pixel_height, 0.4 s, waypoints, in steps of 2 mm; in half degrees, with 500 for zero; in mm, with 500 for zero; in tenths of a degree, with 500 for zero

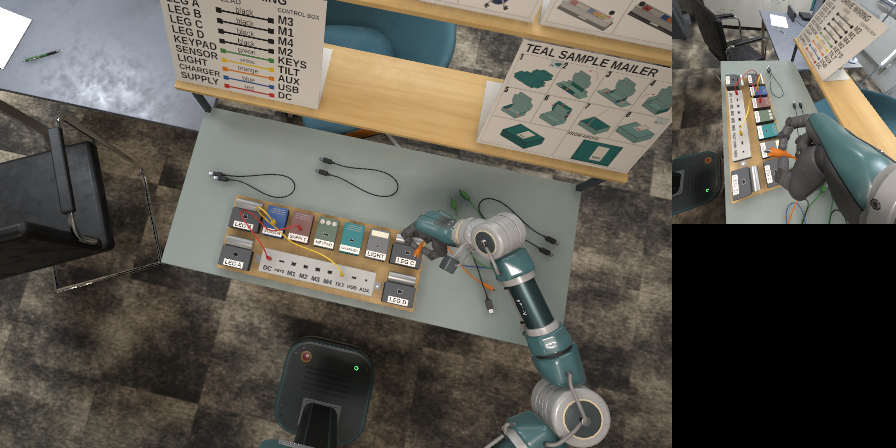R 180 952 102, -14 92 -37, -64 20 74, 0, tips 17 35 107, 25 55 107, 7 45 62, -10 43 56, -22 42 51. Base. Camera 2155, -1 99 16, 100 1 0

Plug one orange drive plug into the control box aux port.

R418248602t503511494i496490493m500500500r500500500l500500500 B500500500
